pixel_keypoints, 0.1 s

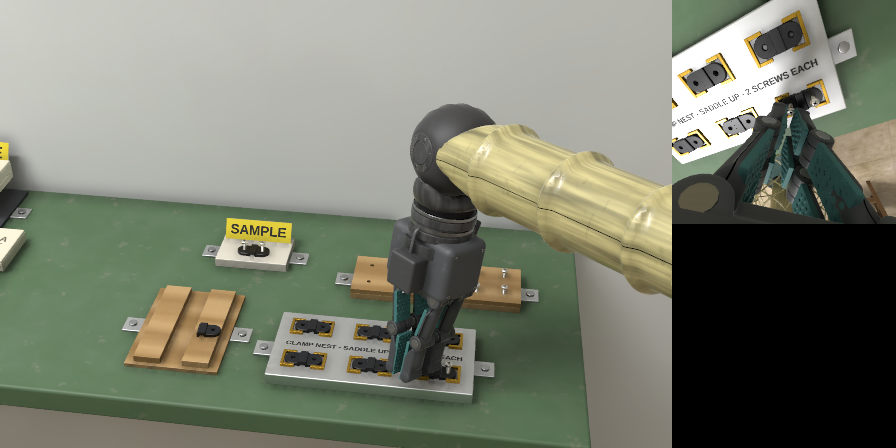R 82 137 1061, -13 90 42, 65 40 -64, 7. Camera 1533, 0 -84 -54

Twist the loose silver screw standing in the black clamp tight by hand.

R599547499571681506577701505
